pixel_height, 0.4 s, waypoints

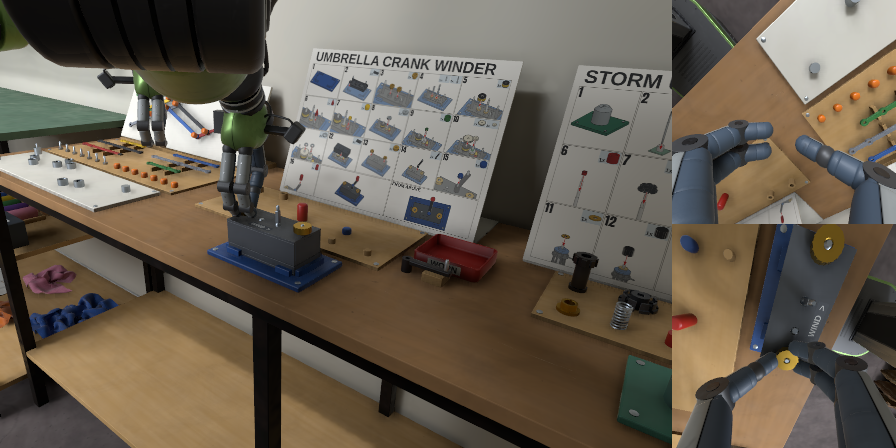R -119 228 634, -1 100 0, -23 0 -97, 11, tips 0 -14 143, 12 14 145, -12 16 145. L -318 192 833, 0 100 -1, -20 1 98, 22, tips 0 20 130, 12 -19 131, -12 -19 130. Base. Camera 302, 2 37 93, 100 -5 0

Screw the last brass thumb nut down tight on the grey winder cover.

R248203074500600499489t500518492i500485494m500482493 L157144109500501500501t500500500i500500501m500500501 B500500500
